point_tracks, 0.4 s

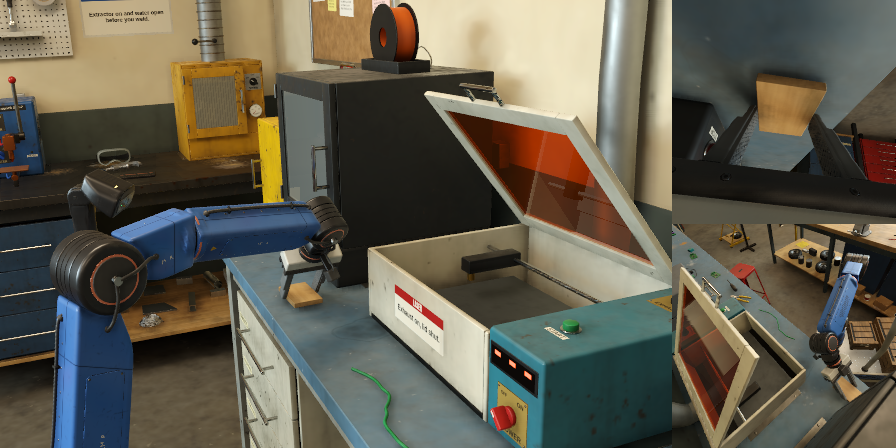R -86 156 1677, -21 58 79, -93 14 -35, 69. Camera 641, -4 -96 -28
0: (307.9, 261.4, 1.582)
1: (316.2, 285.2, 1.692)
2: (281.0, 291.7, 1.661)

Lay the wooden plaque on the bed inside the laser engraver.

0: (313.1, 233.5, 1.537)
1: (315.9, 260.9, 1.641)
2: (295.2, 264.0, 1.626)
